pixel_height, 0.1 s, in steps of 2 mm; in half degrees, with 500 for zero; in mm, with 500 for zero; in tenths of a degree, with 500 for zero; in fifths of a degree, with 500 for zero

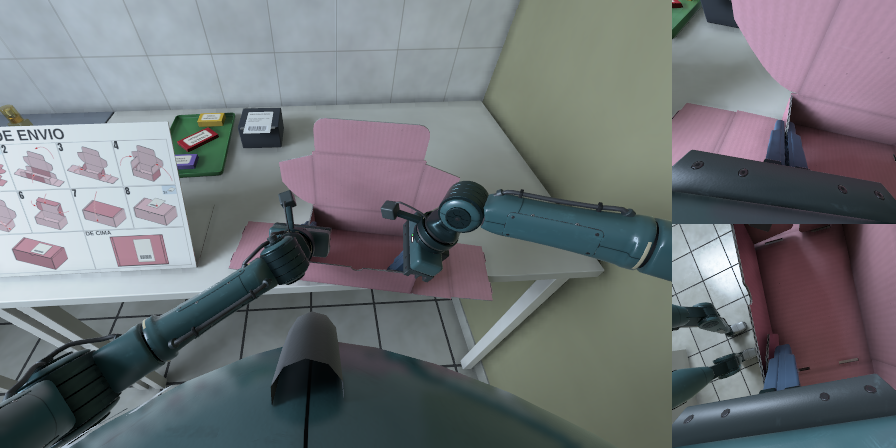R 115 526 332, -36 93 5, 13 -1 99, 0. L -57 523 443, 11 57 81, 99 0 -13, 2. Base. Head -4 49. Camera 1397, 0 76 65, 100 0 0

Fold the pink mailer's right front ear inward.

R407259445500500500501 L309230431498499500498 B500500500 E500499
